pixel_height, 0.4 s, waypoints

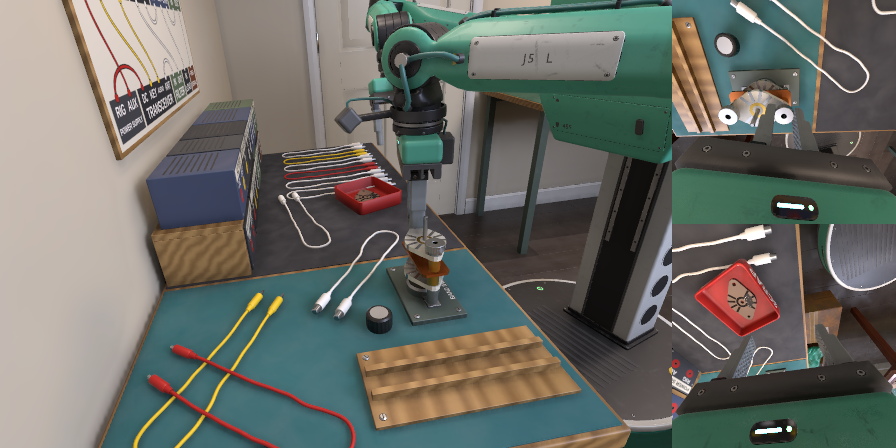R 123 221 819, 5 96 -26, 99 -1 15, 80. L 97 247 498, 1 100 -1, 7 1 100, 23. Base. Camera 359, -3 46 89, 100 7 0

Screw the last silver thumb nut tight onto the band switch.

R400136138 L415214112500606499491 B500500500
